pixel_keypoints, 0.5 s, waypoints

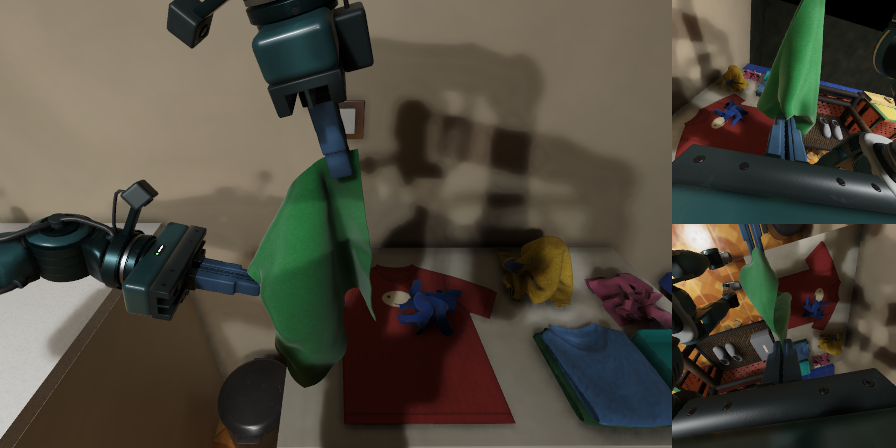R 3 -58 295, 25 71 65, 0 -67 74, 2. L -103 72 389, 97 22 14, -1 59 -81, 2. Base. Head 5 36. Camera 1425, 0 -81 -59

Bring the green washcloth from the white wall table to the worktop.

R460181498503415493503392504 L313556500410615458421561538 B500500500 E499501
